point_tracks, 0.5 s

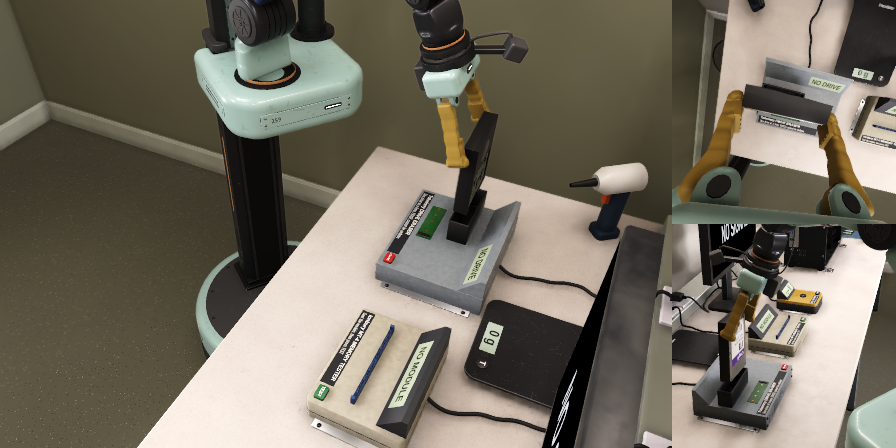R 186 -123 843, 35 73 59, -45 68 -58, 92. Camera 669, 0 -75 -66
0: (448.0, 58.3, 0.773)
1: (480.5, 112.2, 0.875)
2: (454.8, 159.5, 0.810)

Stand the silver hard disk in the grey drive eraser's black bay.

0: (442.9, 66.1, 0.783)
1: (477.6, 119.7, 0.881)
2: (454.4, 163.4, 0.821)
